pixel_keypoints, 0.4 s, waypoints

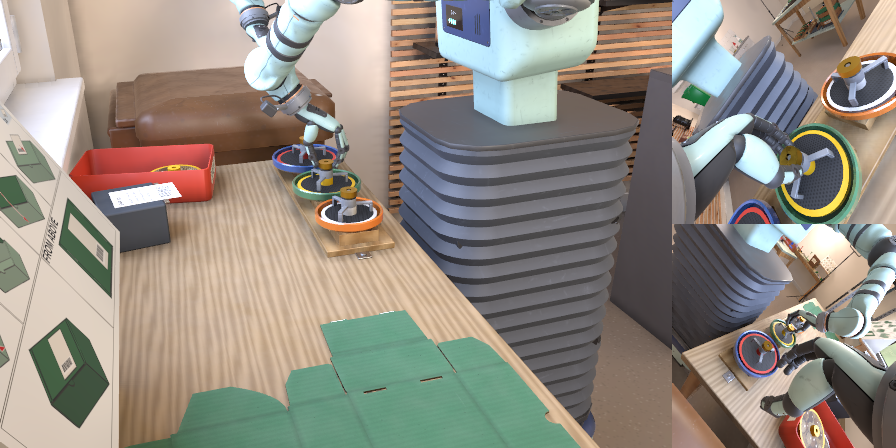R -143 -324 1502, 2 91 42, 41 38 -83, 42, tips 13 12 104, 20 67 105, 5 66 105. L -19 -119 1301, 3 91 42, -100 3 1, 22, tips 13 -22 104, 20 -56 105, 5 -56 105. Base. Camera 529, -2 -91 -42

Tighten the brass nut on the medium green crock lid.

R431197500429277501439286498t500500500i499500499m500500500 L487313500476406499501405501t500503500i500497500m500497500 B500500500
